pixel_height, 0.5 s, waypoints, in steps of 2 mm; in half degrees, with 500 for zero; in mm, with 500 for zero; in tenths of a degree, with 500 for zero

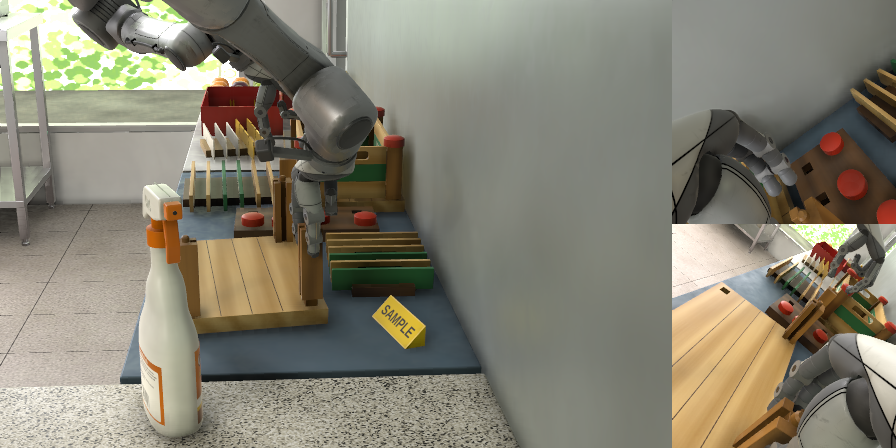R -30 419 1137, 1 100 4, -18 -4 98, 22, tips 15 31 134, 27 70 135, 8 70 135, -11 47 60. L -83 378 1540, 2 100 0, -100 2 -7, 41, tips 14 -22 134, 26 -79 136, 7 -79 135, -11 -44 71. Base. Camera 1336, 0 33 94, 100 -1 0

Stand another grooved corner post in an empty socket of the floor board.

R309256447500499500486t505541480i496479492m498479491r500500500 L286139479500500500501t500500500i500500500m500500500r500500499 B500500500
